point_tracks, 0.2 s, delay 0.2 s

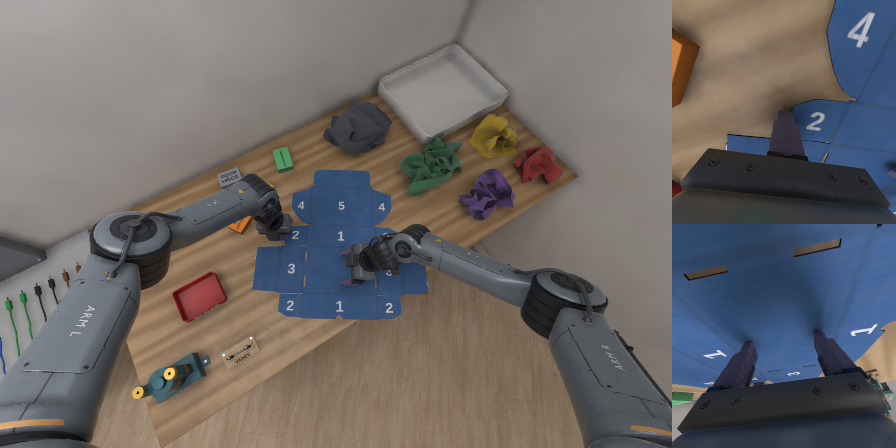R 29 137 891, -47 31 82, -2 93 -36, 79. L -175 36 938, 3 37 93, 100 1 -4, 0. Base. Head 0 69. Camera 900, 0 -36 -93
0: (366.5, 259.6, 0.793)
1: (344.6, 252.1, 0.910)
2: (344.3, 284.1, 0.873)
10: (271.7, 220.3, 0.826)
11: (283.6, 234.3, 0.938)
12: (277.4, 234.2, 0.938)
base: (0.000, 0.000, 0.000)
head: (0.000, 1.200)

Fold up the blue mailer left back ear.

0: (365.9, 261.4, 0.802)
1: (344.4, 253.8, 0.919)
2: (344.1, 285.7, 0.882)
10: (261.3, 217.5, 0.806)
11: (284.9, 231.7, 0.908)
12: (279.2, 232.2, 0.915)
